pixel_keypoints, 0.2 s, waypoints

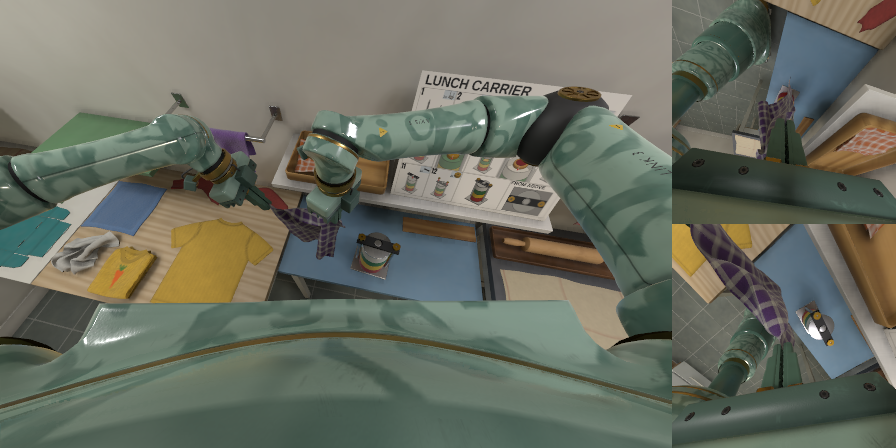R -2 -17 501, -1 46 89, 59 -72 38, 2. L -174 -49 549, 43 47 77, 12 -88 46, 2. Base. Camera 908, 0 -48 -88

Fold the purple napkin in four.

R496440502495492506499484501 L386416459425462470422470476 B500500500
